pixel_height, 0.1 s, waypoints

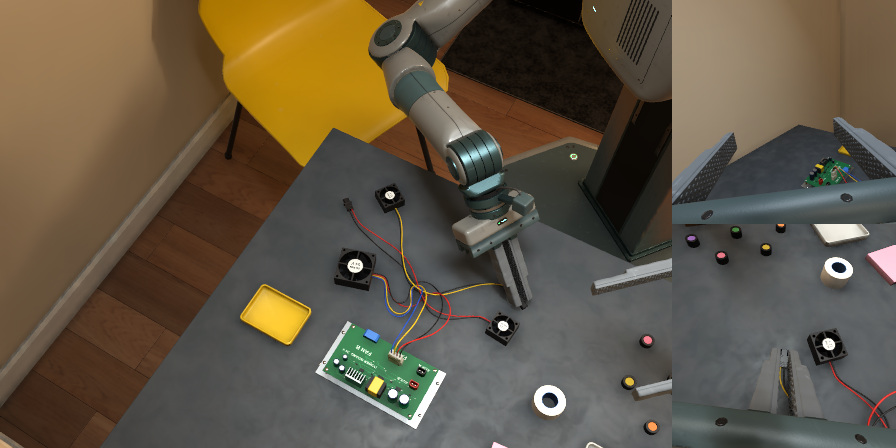R 251 1230 570, 32 79 -53, -86 0 -52, 11. L 312 943 377, -98 7 -21, -21 -4 98, 128. Camera 1248, -4 86 50, 100 4 0

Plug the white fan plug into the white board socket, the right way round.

R518294018500499500498 L622337306500500500500
